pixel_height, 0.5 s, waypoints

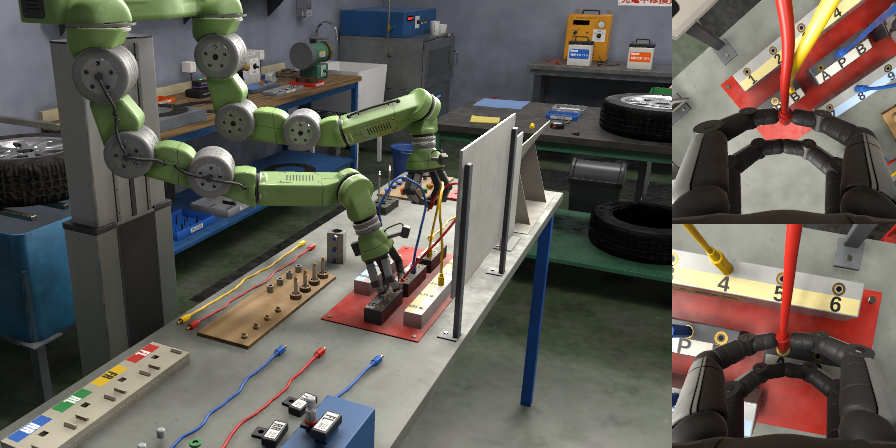R 137 677 1460, 40 91 -11, -26 0 -97, 9, tips 19 -12 131, 18 12 130, -18 6 130, -18 -4 130. L 239 560 1712, 9 98 -18, -90 0 -44, 9, tips 18 13 130, 18 -12 131, -18 -5 129, -18 5 130. Base. Camera 720, 0 34 94, 100 -1 0

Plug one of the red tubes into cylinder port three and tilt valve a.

R384287042508499530491t500519486i502471476m500472476r500528475 L427205160500500500491t500490494i500515490m500513491r500487491 B500500500
